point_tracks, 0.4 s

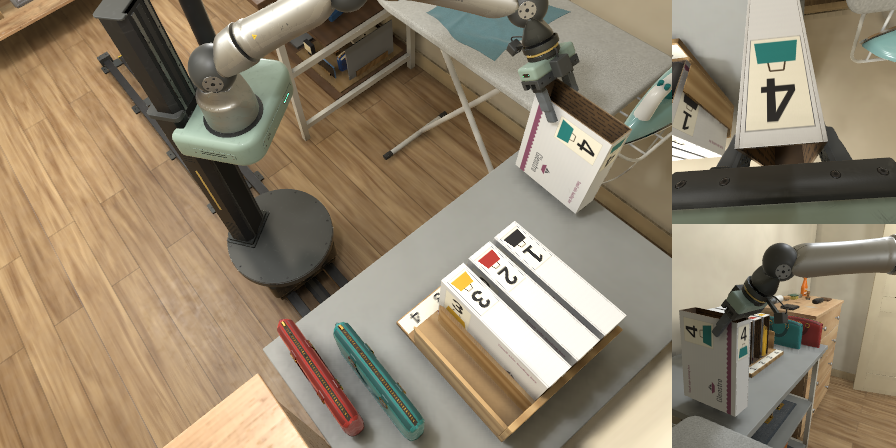R 476 -243 1080, 47 80 37, 80 -56 19, 57. Base. Camera 1142, -13 -49 -86
0: (543.4, 54.6, 1.036)
1: (548.7, 116.9, 1.073)
2: (575.2, 97.6, 1.088)
base: (0.000, 0.000, 0.000)

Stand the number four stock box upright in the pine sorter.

0: (520.0, 64.9, 1.031)
1: (526.9, 126.7, 1.068)
2: (552.5, 108.0, 1.082)
